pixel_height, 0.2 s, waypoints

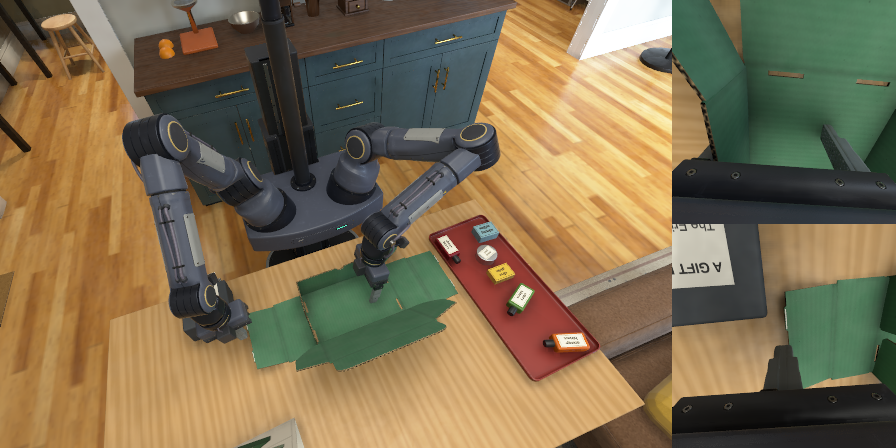R -287 845 331, 16 99 6, 92 -17 35, 0. L 28 887 481, -14 99 -8, 36 -3 -93, 89. Base. Camera 901, -5 78 62, 100 6 0

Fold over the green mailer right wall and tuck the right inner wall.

R238339029500500499501 L364284008502501502499 B500500500
